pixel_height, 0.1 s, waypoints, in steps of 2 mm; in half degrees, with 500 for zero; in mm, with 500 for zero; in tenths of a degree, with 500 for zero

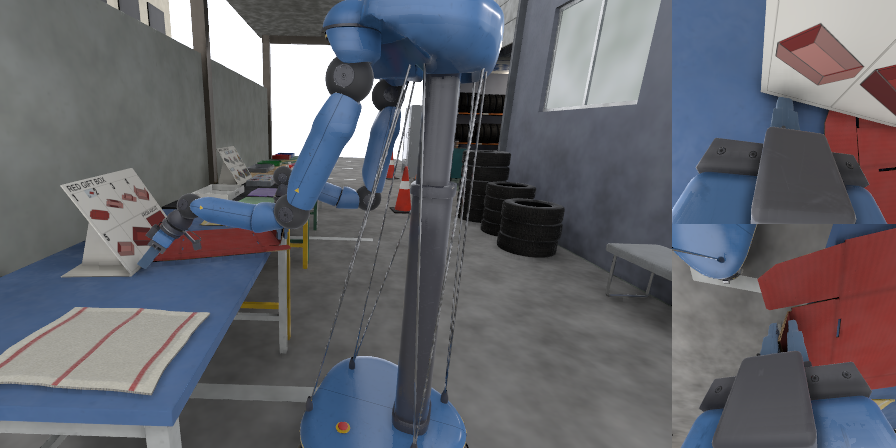R -194 399 1299, -4 100 -1, -93 -4 -36, 14. L -561 405 1002, -63 77 -12, -18 0 98, 0. Base. Camera 1232, 1 26 97, 100 -3 0

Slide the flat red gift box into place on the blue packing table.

R281236413500500500499 L143262414500500500500 B501500500
